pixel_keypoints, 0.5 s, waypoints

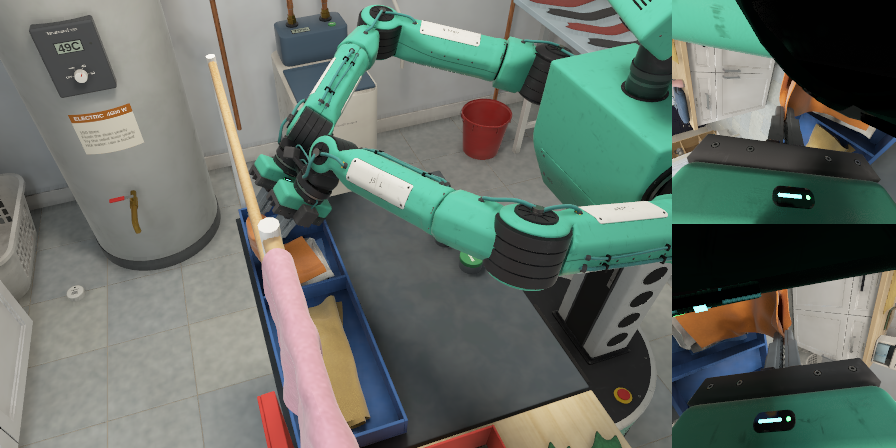R -164 -21 1103, -55 76 35, -71 -21 -67, 4. L -123 29 1036, -58 70 41, 72 21 66, 3. Base. Camera 923, -5 -70 -71

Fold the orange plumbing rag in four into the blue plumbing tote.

R441433512419503514407500511 L461475513434542515423539512 B500500500
